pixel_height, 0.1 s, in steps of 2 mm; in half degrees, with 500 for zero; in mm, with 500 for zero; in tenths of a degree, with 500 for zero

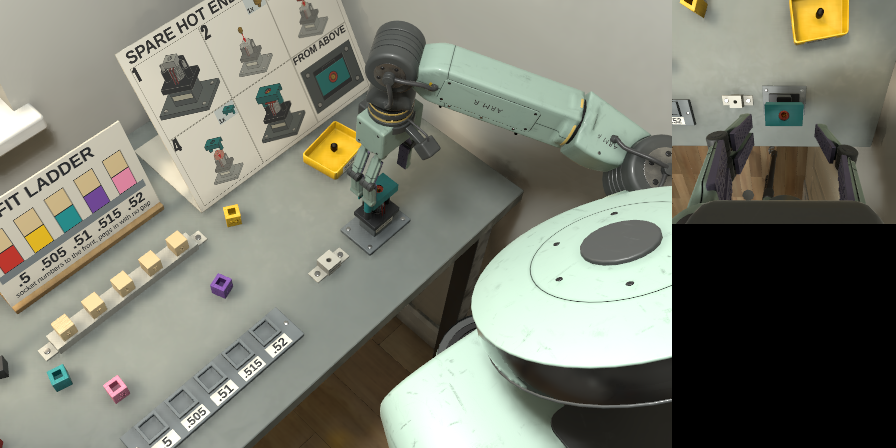R 75 970 757, -1 100 0, 71 1 70, 78. Base. Camera 1919, 0 82 57, 100 0 0

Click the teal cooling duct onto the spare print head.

R395169490500500500500 B500500500
